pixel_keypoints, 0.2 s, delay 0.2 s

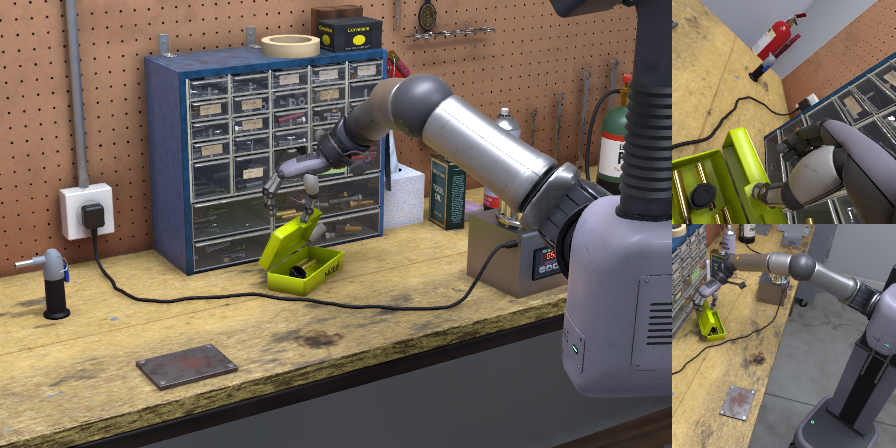R -81 -19 1887, -22 92 32, -98 -20 -7, 40, tips 15 11 105, 18 63 105, 3 64 105, -10 64 102. Camera 727, 1 -94 -33

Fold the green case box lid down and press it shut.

R483396496488501495457490502t497502500i500500500m500500500r500499500
